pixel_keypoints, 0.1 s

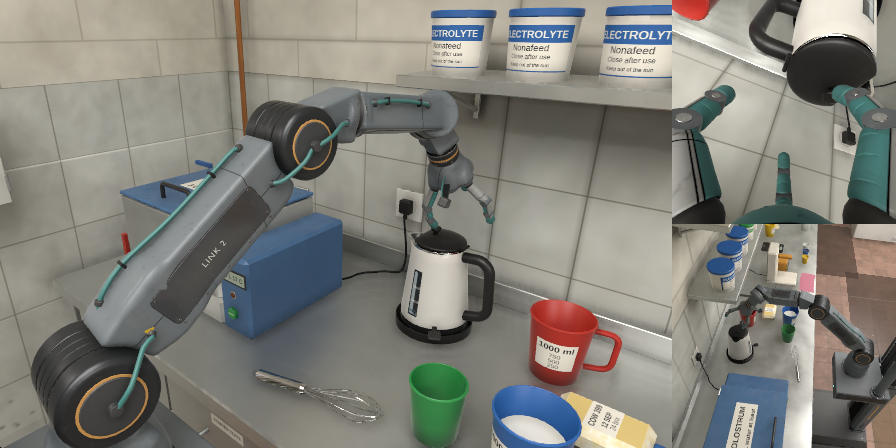R 270 -33 1045, 40 65 65, -65 -31 70, 118, tips 0 -67 146, 58 33 147, -58 33 147. Camera 659, 0 -93 -37

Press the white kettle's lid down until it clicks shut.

R604430523647503520591478520t500500500i500501500m500500500
